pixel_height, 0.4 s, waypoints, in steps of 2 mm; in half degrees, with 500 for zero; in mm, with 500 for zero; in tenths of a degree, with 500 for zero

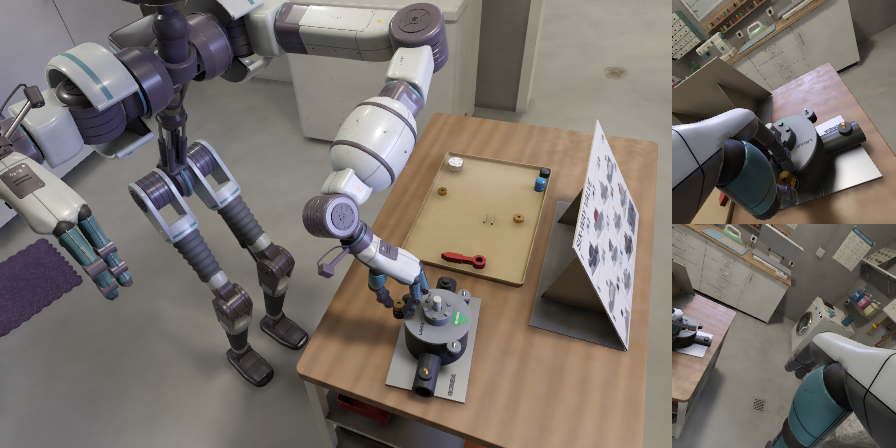R -409 501 491, 0 100 0, 77 0 -64, 119, tips 21 -14 152, 30 130 154, 6 130 155. L 24 874 658, 0 100 1, -99 0 14, 16, tips 22 -39 153, 34 -76 155, 9 -75 154. Base. Camera 1795, -8 69 72, 99 12 0

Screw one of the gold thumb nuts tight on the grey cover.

R089257647500500500500 L397300461500547500486t501487496i499507498m500505498 B500500500
